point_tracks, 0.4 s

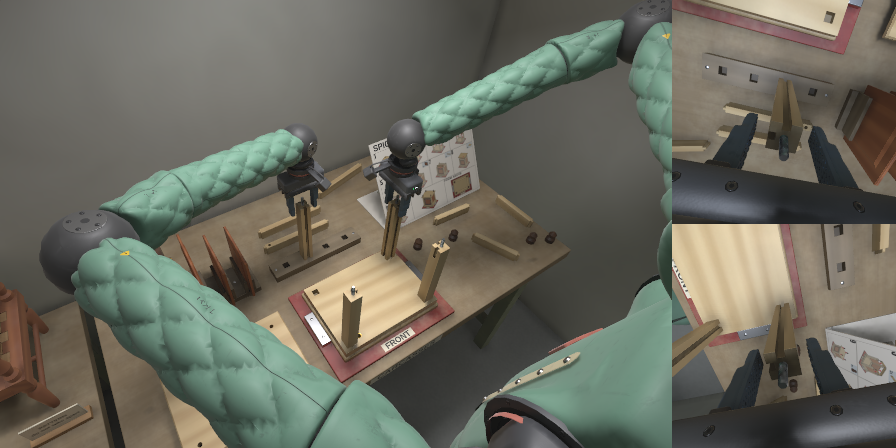R 156 -48 1040, -1 67 74, -53 -63 57, 48. L -89 -47 1067, -1 67 74, -85 39 -37, 56. Base. Camera 998, 1 -67 -74
0: (400.6, 168.9, 0.952)
1: (402.7, 212.4, 1.021)
2: (386.7, 196.8, 1.059)
10: (299.5, 171.2, 0.979)
11: (289.4, 210.9, 1.053)
12: (314.1, 200.4, 1.081)
base: (0.000, 0.000, 0.000)

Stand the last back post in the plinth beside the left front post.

0: (417.1, 143.2, 0.915)
1: (420.1, 189.2, 0.986)
2: (399.8, 175.7, 1.020)
10: (299.9, 179.3, 0.997)
11: (296.0, 215.1, 1.079)
12: (308.3, 209.9, 1.093)
